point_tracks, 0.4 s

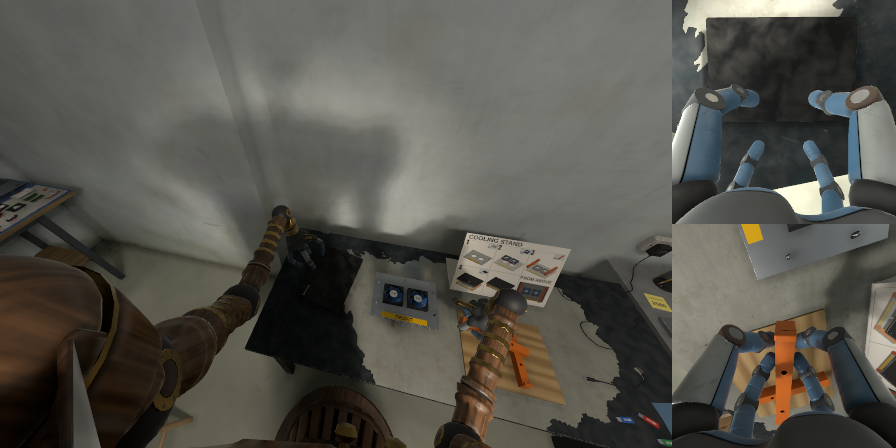R 547 409 908, 6 61 79, 96 -26 12, 31, tips 0 -26 177, 26 4 176, 4 25 177, -24 -3 177. L -125 170 1119, 38 75 54, 28 47 -84, 100, tips 0 60 179, 59 0 179, 0 -59 179, -59 0 179. Base. Camera 1051, 0 -68 -73
0: (484.4, 316.2, 0.813)
1: (465.0, 326.5, 0.905)
2: (476.2, 322.5, 0.911)
3: (0.000, -0.026, 0.177)
4: (0.026, 0.004, 0.176)
5: (0.004, 0.025, 0.177)
6: (-0.024, -0.003, 0.177)
10: (298.4, 240.3, 1.054)
11: (312.1, 264.8, 1.069)
12: (307.6, 250.4, 1.170)
13: (0.000, 0.060, 0.179)
14: (0.059, 0.000, 0.179)
15: (0.000, -0.059, 0.179)
16: (-0.059, 0.000, 0.179)
base: (0.000, 0.000, 0.000)

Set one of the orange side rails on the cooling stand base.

0: (457.6, 312.3, 0.824)
1: (444.7, 324.5, 0.911)
2: (448.7, 317.5, 0.926)
3: (0.001, -0.013, 0.171)
4: (0.011, -0.012, 0.168)
5: (-0.011, 0.008, 0.168)
6: (-0.007, 0.012, 0.167)
14: (0.060, 0.000, 0.179)
15: (0.000, -0.060, 0.179)
16: (-0.060, 0.000, 0.179)
